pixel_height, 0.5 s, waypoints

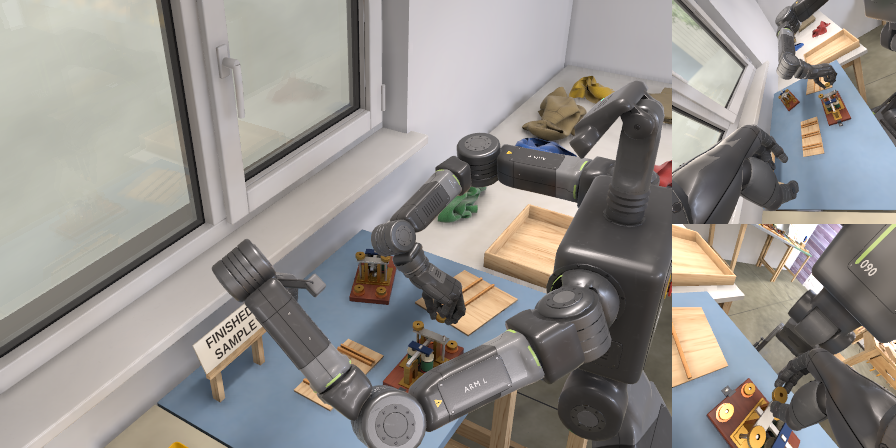R 192 1034 1221, 1 100 1, 95 -1 -31, 16, tips 16 29 125, 24 61 125, 6 61 125, -10 43 56, -22 41 51. L -115 824 954, 0 100 1, -25 1 -97, 17, tips 15 -24 124, 15 -69 126, 7 -43 74, -10 -40 66, -21 -40 59. Base. Camera 1167, -2 54 84, 100 4 0

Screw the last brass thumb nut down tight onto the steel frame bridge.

R443328116499483500485t503524492i498490496m499489495r500500500l501500500 L285326343500500500501t500500500i500500500m500500499r500500500l500500500 B500500500
